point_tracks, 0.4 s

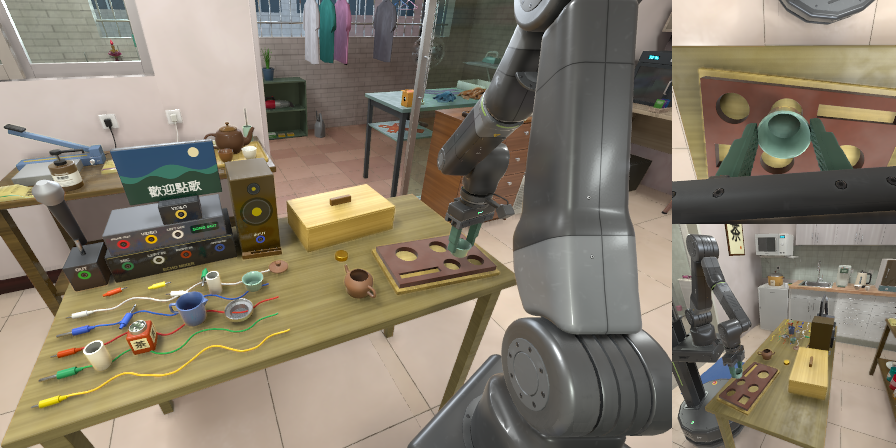R 317 51 813, -3 84 54, -89 22 -39, 50. Base. Camera 574, 1 -84 -54
0: (472.6, 201.5, 0.748)
1: (470.5, 239.7, 0.827)
2: (449.9, 246.6, 0.799)
base: (0.000, 0.000, 0.000)

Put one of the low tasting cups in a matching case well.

0: (491.7, 207.4, 0.785)
1: (488.3, 243.7, 0.862)
2: (469.7, 250.0, 0.837)
